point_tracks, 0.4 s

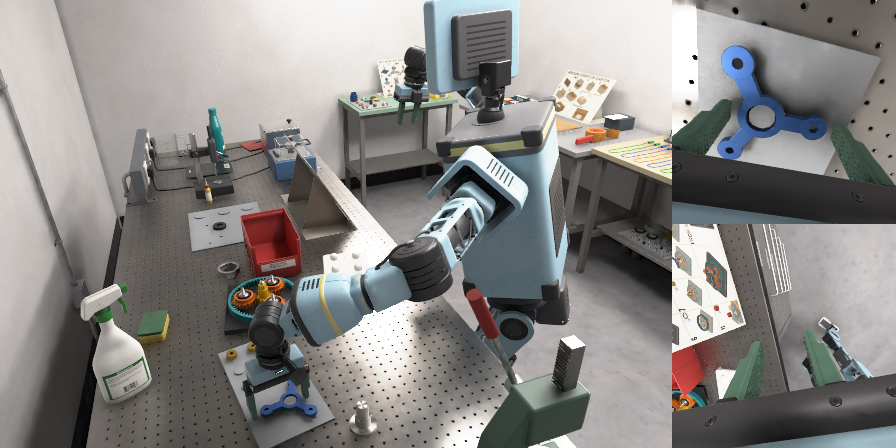R 242 -354 1676, -11 83 54, 94 -9 32, 41. L -119 378 1040, 5 89 46, -89 25 -39, 106. Base. Camera 833, -5 -89 -46
0: (412.4, 84.9, 1.611)
1: (397.6, 119.6, 1.666)
2: (413.7, 119.3, 1.686)
10: (273.1, 358.2, 0.985)
11: (250.7, 412.9, 1.016)
12: (305.9, 389.7, 1.065)
base: (0.000, 0.000, 0.000)

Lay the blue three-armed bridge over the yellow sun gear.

0: (412.4, 84.9, 1.611)
1: (397.5, 119.7, 1.666)
2: (413.6, 119.3, 1.686)
10: (272.9, 358.5, 0.984)
11: (256.4, 410.8, 1.020)
12: (300.3, 392.3, 1.059)
